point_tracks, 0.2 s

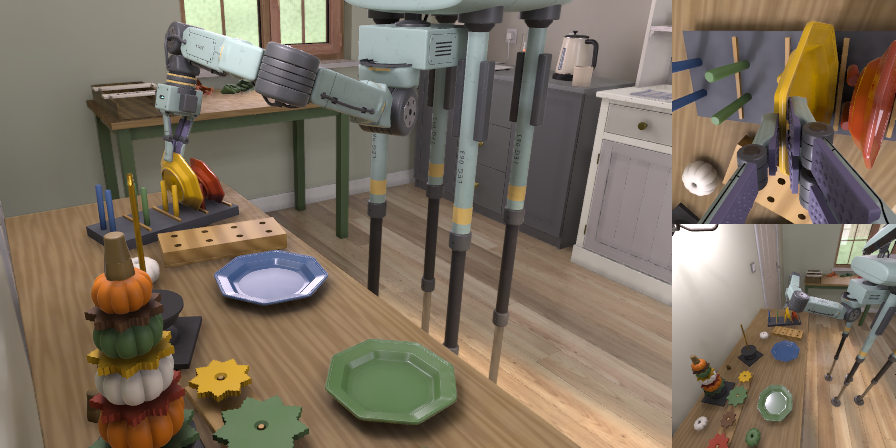R -363 -155 1258, -18 96 19, 67 -3 74, 5. Base. Camera 499, 0 -92 -38
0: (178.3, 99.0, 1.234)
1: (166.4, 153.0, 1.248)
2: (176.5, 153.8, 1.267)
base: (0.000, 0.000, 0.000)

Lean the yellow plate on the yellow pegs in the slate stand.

0: (178.5, 99.3, 1.235)
1: (168.0, 153.4, 1.251)
2: (176.2, 154.0, 1.267)
